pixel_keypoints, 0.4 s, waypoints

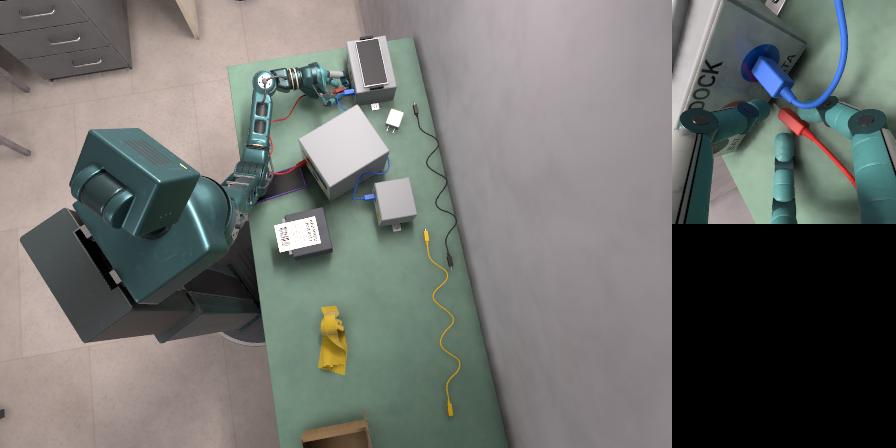R 10 -414 1338, 69 -3 73, -69 31 66, 29, tips 0 -23 153, 20 11 152, -20 11 152. Base. Camera 1253, 0 -19 -98

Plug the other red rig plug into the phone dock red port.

R475285506510291504497305508t500500500i501500501m499501500 B500500500
